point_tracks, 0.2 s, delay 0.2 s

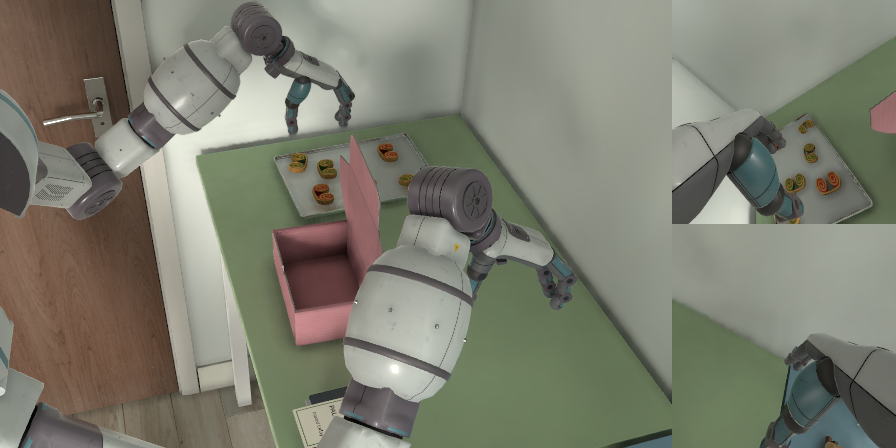R 253 109 1256, -1 76 65, 98 -12 15, 119, tips 21 -14 152, 30 130 154, 6 130 155. L -38 -214 1778, -1 76 65, -94 21 -27, 87, tips 22 -4 153, 30 -112 155, 6 -111 154. Base. Camera 1154, 1 -77 -64
0: (518.0, 235.9, 1.178)
1: (461.0, 303.3, 1.246)
2: (550.7, 291.0, 1.266)
3: (0.021, -0.014, 0.152)
4: (0.030, 0.130, 0.154)
5: (0.006, 0.130, 0.155)
10: (316.7, 69.9, 1.701)
11: (292.4, 125.0, 1.764)
12: (340.8, 115.8, 1.793)
13: (0.022, -0.004, 0.153)
14: (0.030, -0.112, 0.155)
15: (0.006, -0.111, 0.154)
base: (0.000, 0.000, 0.000)

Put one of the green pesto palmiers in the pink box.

0: (518.1, 235.0, 1.178)
1: (461.1, 302.6, 1.245)
2: (550.9, 290.2, 1.266)
10: (325.5, 92.9, 1.788)
11: (307.1, 144.4, 1.853)
12: (343.3, 134.4, 1.882)
13: (0.022, -0.014, 0.153)
14: (0.030, -0.101, 0.155)
15: (0.006, -0.100, 0.154)
